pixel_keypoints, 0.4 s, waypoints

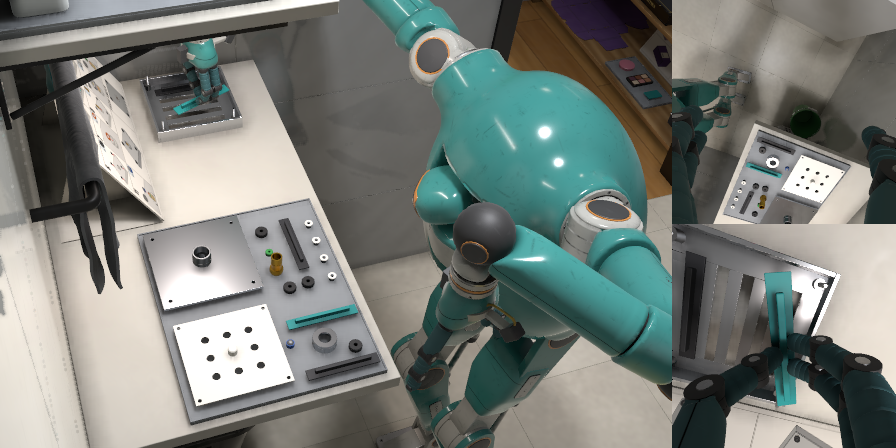R -277 -268 1946, -6 67 74, 65 59 -48, 2, tips 0 -9 145, 12 11 147, -12 9 146. L 158 169 1260, -5 67 74, -76 45 -47, 126, tips 0 75 145, 12 -74 147, -12 -74 147. Base. Camera 1350, 6 -68 -74

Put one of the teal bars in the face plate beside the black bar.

R348216535351281533352288534t500509495i500491496m500492497 L631605500 B500500500
